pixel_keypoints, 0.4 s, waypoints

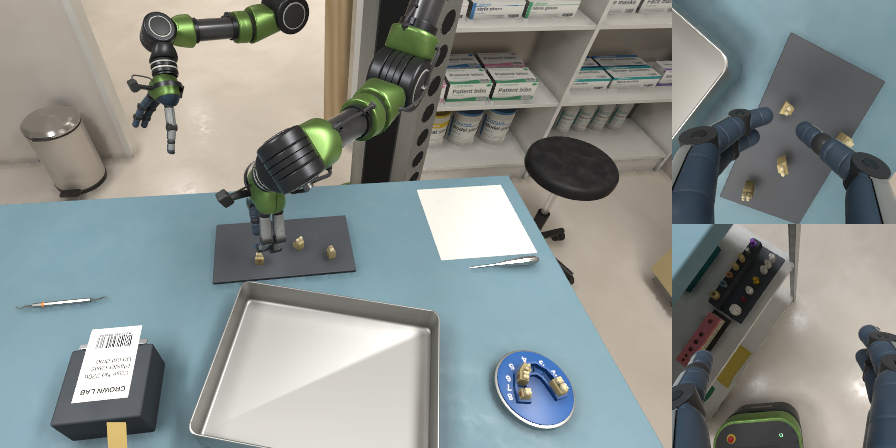R -449 -222 1065, -36 84 41, -71 -53 46, 126, tips 0 -75 146, 12 74 147, -12 74 147. L -139 22 790, -20 71 67, -46 -68 58, 26, tips 0 19 145, 12 -18 146, -12 -29 147. Base. Camera 703, 3 -66 -75

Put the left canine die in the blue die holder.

R329296500 L432477561422529556431555560t500500500i500499500m500500500 B500500500
